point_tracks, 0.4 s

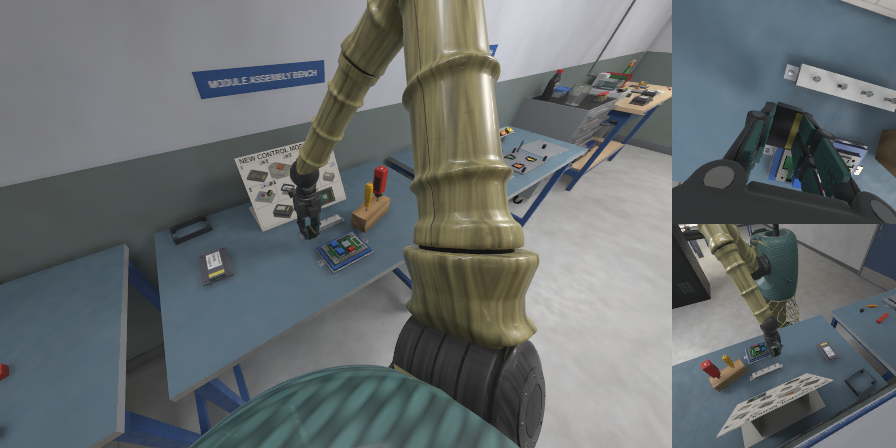R -96 20 834, -2 74 67, 85 -34 39, 31. Base. Head -43 42. Camera 1513, 0 -74 -67
0: (306.3, 202.2, 0.753)
1: (302.1, 231.1, 0.824)
2: (314.8, 226.2, 0.844)
base: (0.000, 0.000, 0.000)
head: (-0.751, 0.734)

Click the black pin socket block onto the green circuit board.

0: (335.7, 199.1, 0.744)
1: (330.4, 228.3, 0.817)
2: (340.5, 223.9, 0.834)
head: (-0.749, 0.734)
